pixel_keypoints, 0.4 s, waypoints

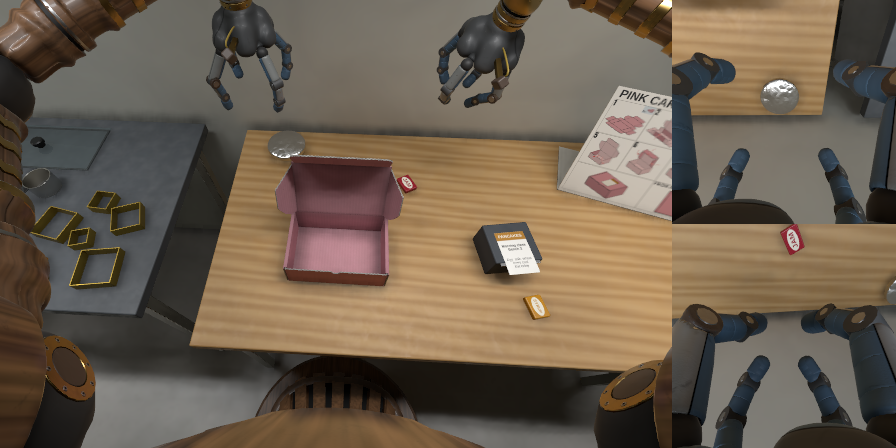R 286 -315 755, -13 30 94, -66 -74 14, 58, tips 0 -38 179, 39 0 179, 0 39 178, -38 0 178. L -184 -320 755, 0 51 86, -75 57 -34, 140, tips 0 80 179, 79 0 179, 0 -79 179, -79 0 179. Base. Camera 807, 0 -51 -86

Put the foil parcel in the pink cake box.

R649235500633317499608280500t500499499i500500500m501501500r500500499 L430276704416353686460315671t500500500i500500500r500500500 B500500500
